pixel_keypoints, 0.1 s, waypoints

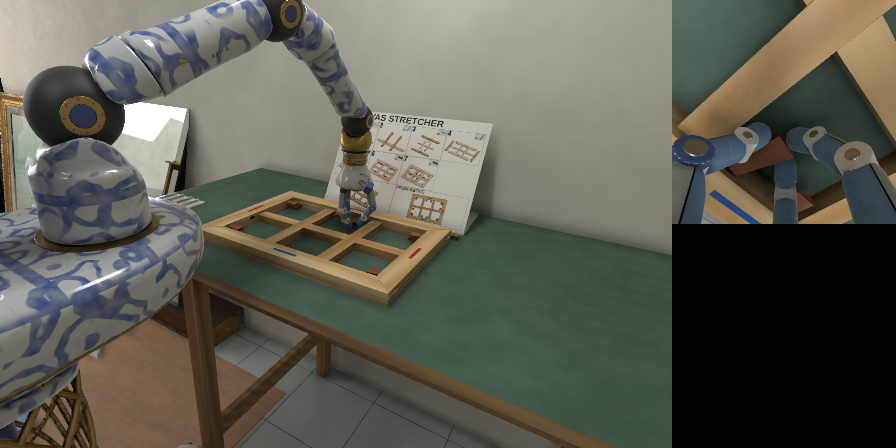R 41 -10 1018, -3 92 39, -98 -11 17, 17, tips 0 -20 148, 9 5 148, -15 10 148. Base. Camera 404, 3 -92 -38

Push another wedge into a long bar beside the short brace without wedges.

R519424506523493506512491505t500503499i500500500m502497499 B500500501
